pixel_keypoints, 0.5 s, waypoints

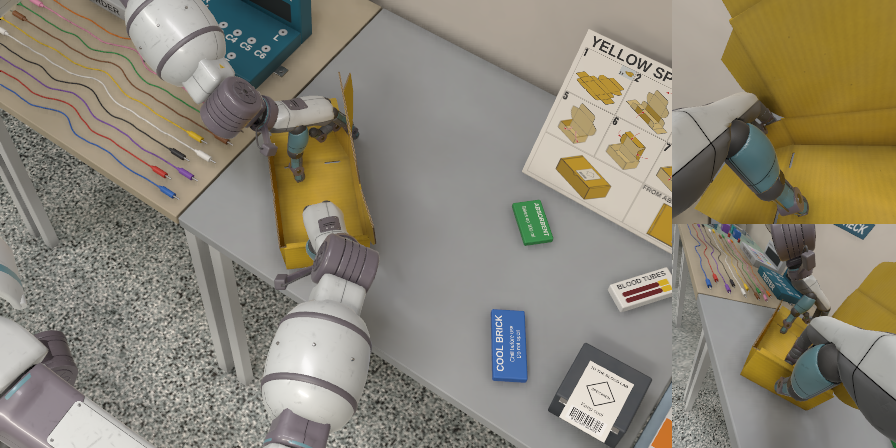R -25 47 1668, -1 39 92, -13 -91 38, 3, tips 21 47 154, 22 87 155, 9 54 92. L -17 -139 1812, 29 55 79, -77 62 -15, 80, tips 23 12 151, 22 -121 155, 9 -54 93. Base. Camera 1483, 0 -54 -84

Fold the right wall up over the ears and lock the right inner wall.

R486516499486547504485533501t502519492i503481495m500500494 L471341510474418511508377508t503496500i499510502m499498502 B500500500
